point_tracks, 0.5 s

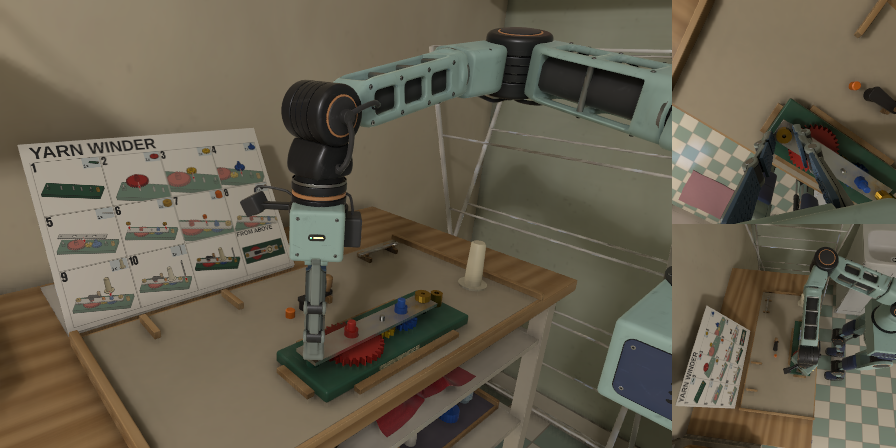R -28 142 606, -4 94 34, -1 -34 94, 33. Base. Camera 416, 4 -94 -34
0: (316.3, 247.0, 0.565)
1: (312.8, 344.6, 0.581)
2: (314.2, 321.6, 0.631)
base: (0.000, 0.000, 0.000)

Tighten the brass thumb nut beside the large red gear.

0: (316.4, 246.8, 0.565)
1: (332.5, 337.4, 0.597)
2: (295.0, 327.6, 0.614)
